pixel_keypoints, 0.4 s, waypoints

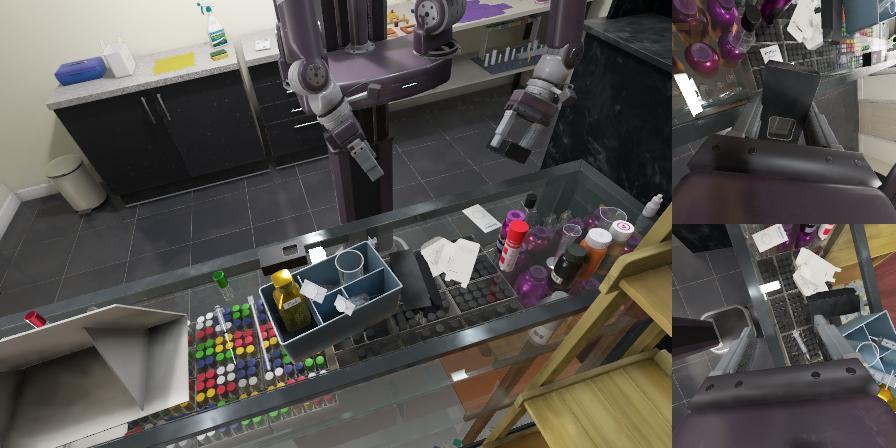R 77 -130 804, 58 65 49, 9 55 -83, 81. L 411 -183 884, -40 87 29, -92 -37 -14, 55. Base. Camera 682, -11 -70 -70

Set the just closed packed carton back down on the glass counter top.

R485351527509402535521429522 L740324464700395503729405486 B500500500
